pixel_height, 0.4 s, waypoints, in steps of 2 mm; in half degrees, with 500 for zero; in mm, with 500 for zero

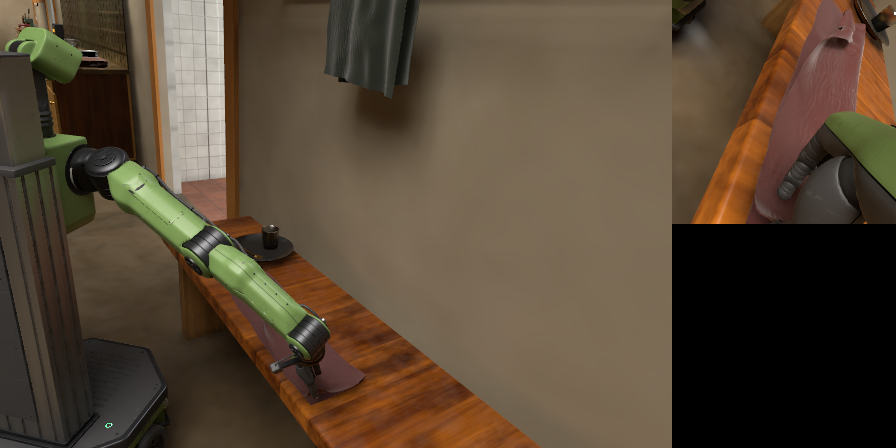R -3 771 882, 31 95 -3, -34 14 93, 13, tips 15 27 125, 15 66 126, 7 44 72, -10 40 66. Camera 796, 3 37 93, 100 -7 0

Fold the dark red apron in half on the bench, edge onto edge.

R314391015498503494502t500499500i500501500m500500502r500500499
